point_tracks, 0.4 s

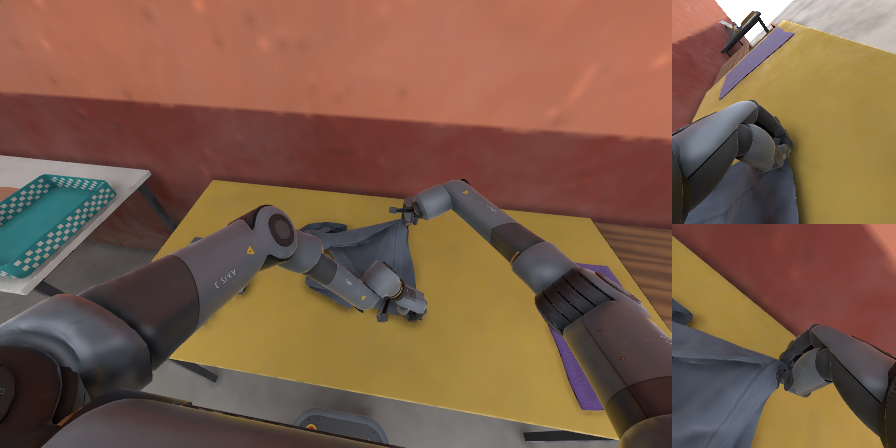R 239 -4 843, 1 66 75, 14 -75 65, 0, tips 18 46 120, 25 59 124, 6 57 124, -13 53 121. L 218 282 763, 0 66 75, -100 -5 4, 0, tips 17 -48 119, 24 -56 123, 6 -59 123, -13 -55 121. Base. Head 9 49. Camera 963, 0 -66 -75
0: (413.6, 195.4, 0.753)
1: (405.7, 223.9, 0.837)
2: (405.4, 219.5, 0.850)
3: (0.018, 0.046, 0.120)
4: (0.025, 0.059, 0.124)
5: (0.006, 0.057, 0.124)
6: (-0.013, 0.053, 0.121)
10: (415.5, 298.0, 0.673)
11: (402.7, 314.9, 0.763)
12: (409.3, 315.3, 0.762)
13: (0.017, -0.048, 0.119)
14: (0.024, -0.056, 0.123)
15: (0.006, -0.059, 0.123)
16: (-0.013, -0.055, 0.121)
base: (0.000, 0.000, 0.000)
head: (0.151, 0.850)

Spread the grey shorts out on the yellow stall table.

0: (414.0, 194.2, 0.749)
1: (406.0, 222.9, 0.833)
2: (405.7, 218.6, 0.846)
3: (0.021, 0.064, 0.111)
4: (0.024, 0.042, 0.117)
5: (0.006, 0.049, 0.120)
6: (-0.013, 0.052, 0.121)
10: (415.6, 296.7, 0.663)
11: (402.5, 313.9, 0.754)
12: (409.1, 314.4, 0.753)
13: (0.021, -0.064, 0.111)
14: (0.023, -0.046, 0.119)
15: (0.006, -0.051, 0.120)
head: (0.153, 0.849)
